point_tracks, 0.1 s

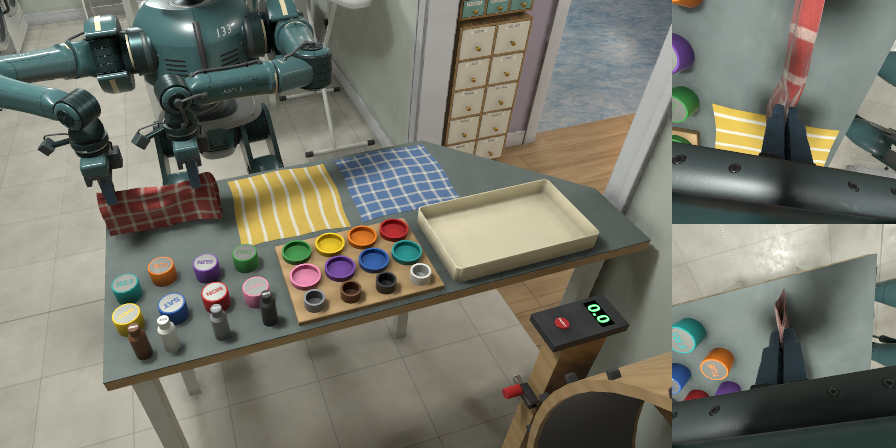R -472 -56 1128, 2 74 67, -29 -64 72, 2. L -306 -93 1164, 2 74 67, -28 -64 71, 2. Base. Camera 822, -2 -74 -67
0: (92.2, 148.8, 1.047)
1: (110.4, 199.8, 1.120)
2: (110.5, 193.3, 1.136)
10: (182.2, 132.8, 1.083)
11: (193.6, 177.0, 1.172)
12: (194.6, 183.0, 1.156)
base: (0.000, 0.000, 0.000)

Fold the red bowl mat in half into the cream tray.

0: (92.9, 138.1, 1.032)
1: (111.4, 190.1, 1.105)
2: (111.4, 184.5, 1.119)
10: (184.1, 122.5, 1.069)
11: (195.4, 168.1, 1.158)
12: (196.6, 174.0, 1.142)
